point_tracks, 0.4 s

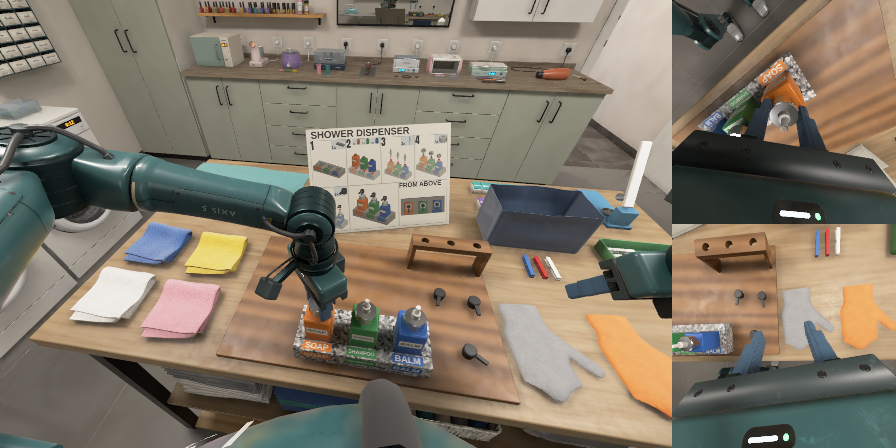R 381 96 404, 1 39 92, 100 -3 0, 55. L -31 145 503, 0 75 67, -53 -56 63, 36. Base. Camera 581, 0 -75 -66
0: (695.7, 269.7, 0.294)
1: (571.7, 289.7, 0.404)
2: (623.4, 288.3, 0.404)
10: (314.3, 259.5, 0.423)
11: (310.4, 292.3, 0.520)
12: (325.8, 315.4, 0.485)
base: (0.000, 0.000, 0.000)

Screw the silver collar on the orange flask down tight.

0: (695.6, 269.8, 0.294)
1: (571.6, 289.6, 0.404)
2: (623.4, 288.2, 0.404)
10: (314.3, 259.4, 0.423)
11: (309.3, 289.0, 0.526)
12: (327.1, 319.1, 0.480)
